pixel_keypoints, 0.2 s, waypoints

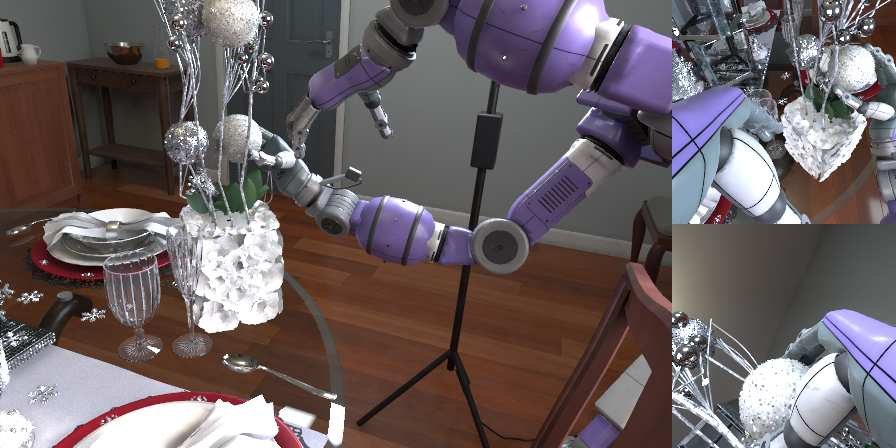R -157 -145 911, -64 -22 -74, -44 -68 59, 75, tips 15 2 124, 21 92 126, 4 92 125, -13 88 121. L 9 -121 735, 7 65 75, 100 -9 -2, 96, tips 15 12 123, 21 -106 124, 4 -106 125, -13 -107 122. Camera 541, 4 -92 -40

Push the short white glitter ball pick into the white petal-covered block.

R456410503415400509399359499t498520499i500495500m501487499r500499500 L499251501
